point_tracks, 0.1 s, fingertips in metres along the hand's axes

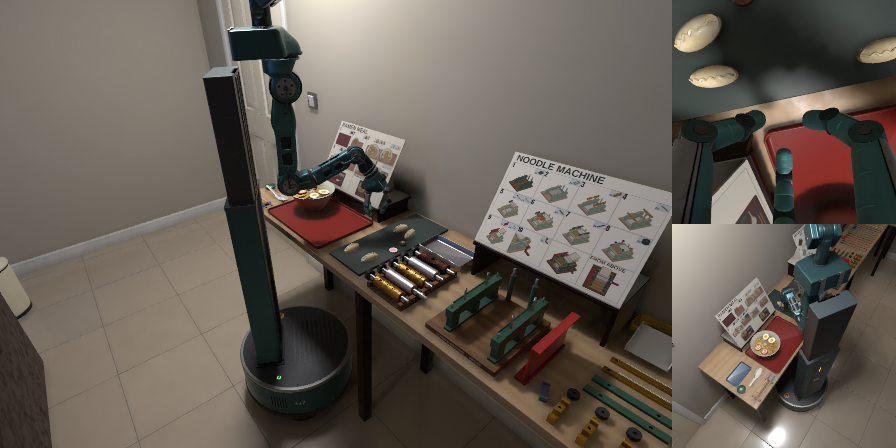R 150 -54 1530, 4 88 48, -99 -1 11, 43, tips 0 -30 153, 26 15 152, -26 15 152. Base. Camera 836, -5 -86 -50
0: (373.2, 181.2, 1.472)
1: (381.0, 209.4, 1.526)
2: (365.0, 209.2, 1.533)
3 thumb: (0.000, -0.030, 0.153)
4 index: (0.026, 0.015, 0.152)
5 middle: (-0.026, 0.015, 0.152)
base: (0.000, 0.000, 0.000)

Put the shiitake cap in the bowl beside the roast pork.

0: (383.6, 187.0, 1.442)
1: (391.3, 216.1, 1.491)
2: (375.2, 214.7, 1.508)
3 thumb: (0.000, -0.030, 0.152)
4 index: (0.025, 0.015, 0.152)
5 middle: (-0.026, 0.015, 0.153)
base: (0.000, 0.000, -0.001)
